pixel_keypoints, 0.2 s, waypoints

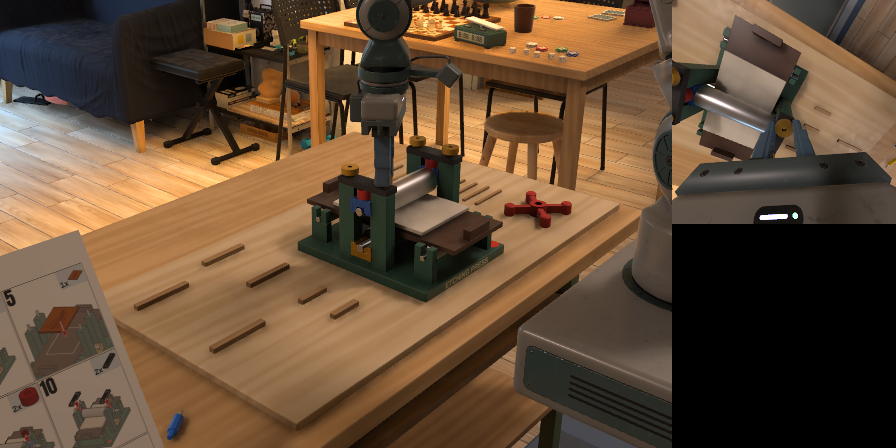R 67 -70 1186, 2 91 42, -18 41 -89, 24. Base. Camera 615, -2 -91 -42

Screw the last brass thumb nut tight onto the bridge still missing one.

R546298502552422488539425515 B500500500
